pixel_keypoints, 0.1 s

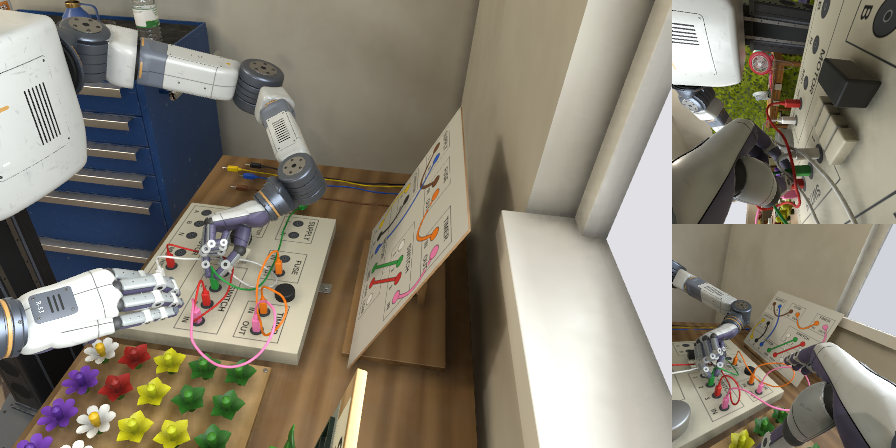R -261 109 639, 21 36 91, 84 -54 2, 96, tips 15 -12 123, 21 106 124, 4 106 125, -13 107 122, -28 104 102. L -209 83 882, -25 96 -15, 97 25 -1, 0, tips 12 -41 122, 16 -58 125, 7 -44 65, -10 -43 58, -22 -41 52. Base. Camera 661, 2 -80 -60

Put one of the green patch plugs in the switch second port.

R227593500255665500333590500t500500500i500500500r500500500 L398468496388569499372563499t503514502i499492500m499500505r500502507l501500504 B500500500
